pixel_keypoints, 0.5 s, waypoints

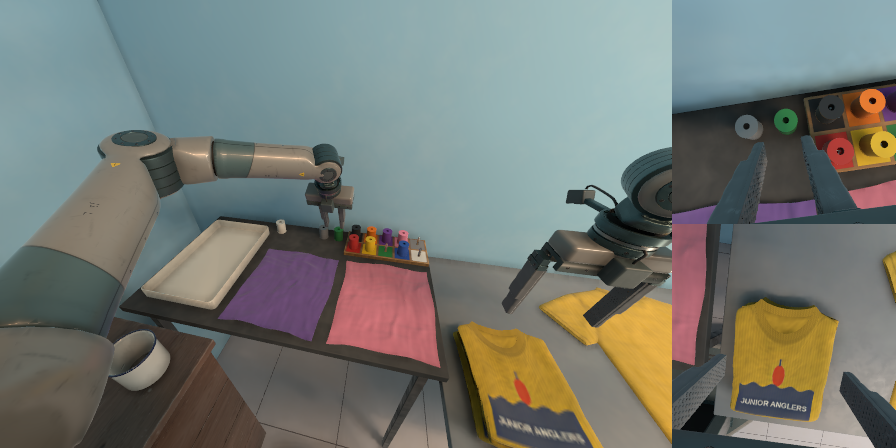R 397 161 414, 0 81 59, 98 11 -15, 128. L -5 -3 741, 8 53 84, 98 12 -17, 40. Base. Head 11 36. Camera 1382, 0 -81 -58

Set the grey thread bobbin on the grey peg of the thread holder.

R756560500 L480465562493498554477495553 B500500500
